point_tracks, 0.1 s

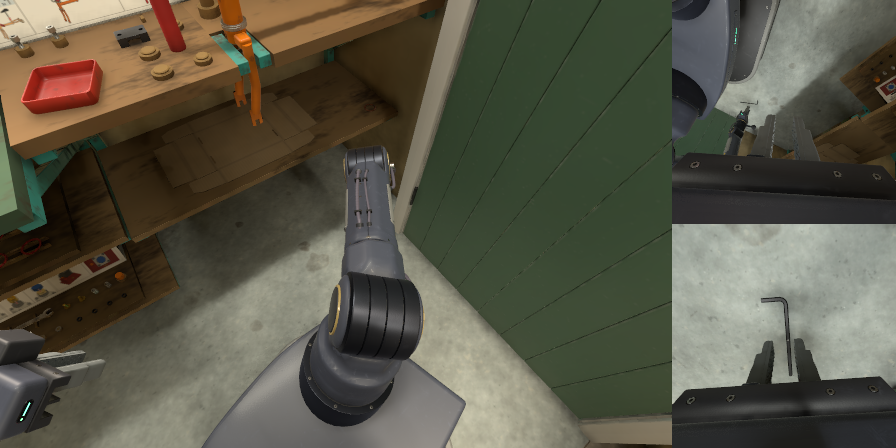R 103 130 1153, -11 52 85, 38 -77 52, 24. L -306 170 387, 11 25 96, -94 -28 18, 20. Base. Camera 1112, 0 -55 -84
0: (370.3, 243.7, 1.051)
1: (361.5, 264.4, 1.142)
2: (365.6, 254.4, 1.164)
10: (-43.6, 389.7, 0.271)
11: (67.5, 358.6, 0.390)
12: (94.3, 370.7, 0.383)
base: (0.000, 0.000, 0.000)

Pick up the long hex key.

0: (369.5, 244.6, 1.062)
1: (361.2, 264.8, 1.153)
2: (365.4, 254.8, 1.175)
10: (-43.5, 389.8, 0.271)
11: (67.6, 358.7, 0.390)
12: (94.4, 370.7, 0.383)
